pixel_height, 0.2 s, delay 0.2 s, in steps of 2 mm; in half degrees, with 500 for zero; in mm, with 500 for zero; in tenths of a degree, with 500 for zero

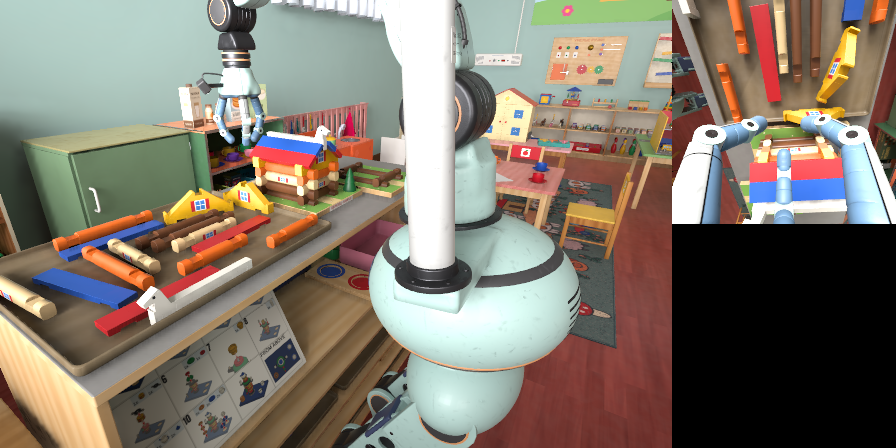R -212 163 881, 0 100 0, -37 0 93, 44, tips 0 -30 146, 26 15 147, -26 15 147. Base. Camera 1197, 0 40 92, 100 -1 0

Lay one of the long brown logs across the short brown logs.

R240137516499496501501i500500500m500501500 B500500500
